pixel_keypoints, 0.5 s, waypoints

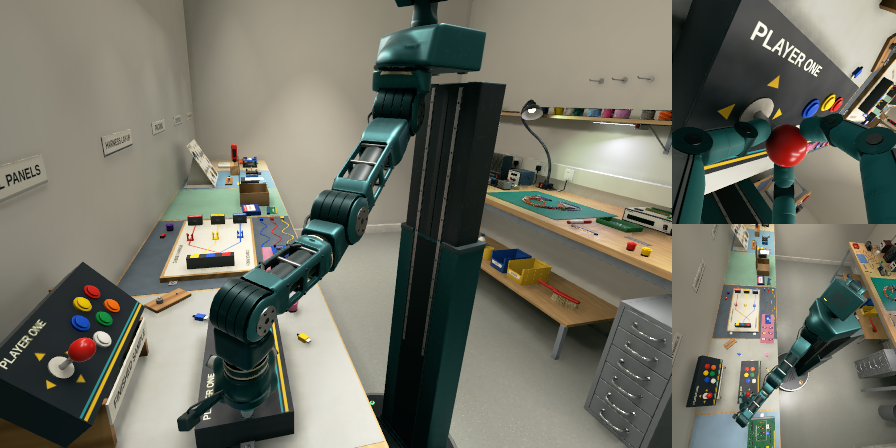R -162 265 613, -26 40 88, -17 -91 36, 31, tips 0 -21 151, 20 12 151, -23 13 154. Base. Camera 553, 4 -94 -33

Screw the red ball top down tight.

R409719503409764491406682514t500478501i522513500m485509499 B500500500
